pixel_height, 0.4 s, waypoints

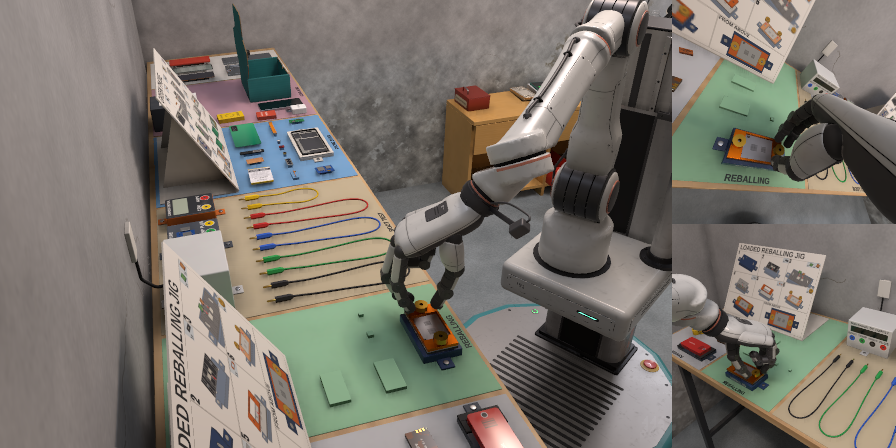R 122 668 823, -2 100 1, -100 -2 5, 25, tips 22 43 177, 34 89 178, 9 90 178, -14 57 94, -30 56 85. Base. Camera 721, -2 53 85, 100 4 0

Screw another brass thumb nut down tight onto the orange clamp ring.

R422298052500452500500t500500500i500500499m500500499r500500500l500500500 B500500500
